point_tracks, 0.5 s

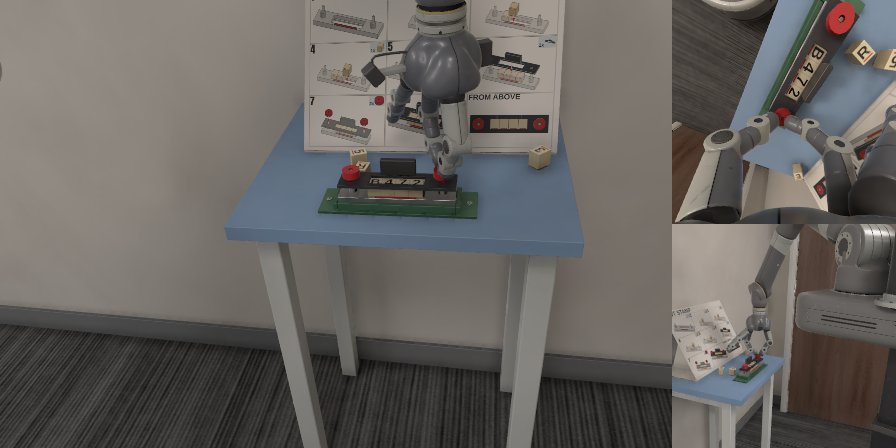R 146 -93 798, 11 81 58, -22 -55 81, 6, tips 0 -19 176, 30 126 155, 0 10 175, -30 126 155. Base. Camera 477, -11 -81 -57
0: (440.4, 72.1, 0.729)
1: (444.1, 159.9, 0.788)
2: (437.2, 151.4, 0.809)
3: (0.000, -0.019, 0.176)
4: (0.030, 0.126, 0.155)
5: (0.000, 0.010, 0.175)
6: (-0.030, 0.126, 0.155)
base: (0.000, 0.000, 0.000)

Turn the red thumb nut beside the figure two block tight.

0: (441.6, 77.7, 0.732)
1: (434.5, 164.2, 0.795)
2: (448.3, 156.9, 0.808)
5: (0.000, 0.012, 0.177)
6: (-0.030, 0.125, 0.156)
